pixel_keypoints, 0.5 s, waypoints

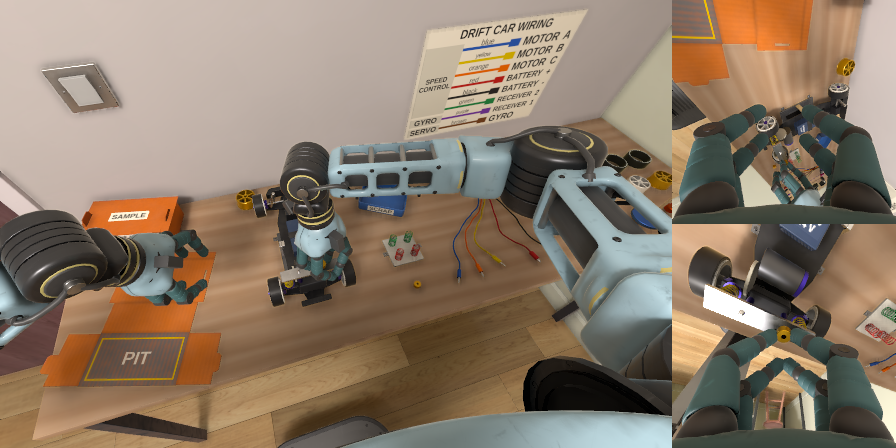R -15 82 592, 12 69 71, 72 -55 42, 10, tips 18 -13 131, 19 13 131, -19 5 130, -19 -6 130. L -240 73 514, 14 19 97, -4 -98 20, 36, tips 19 26 131, 19 -26 131, -19 -26 131, -19 26 131. Base. Head -17 53. Camera 656, 0 -60 -80

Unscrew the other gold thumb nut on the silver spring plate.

R480501496495555524490543520t500509497i500486494m500488494r500512493 L299557499356537501354592499t500499500i500501500m500500500r500500500 B500501500 E502499
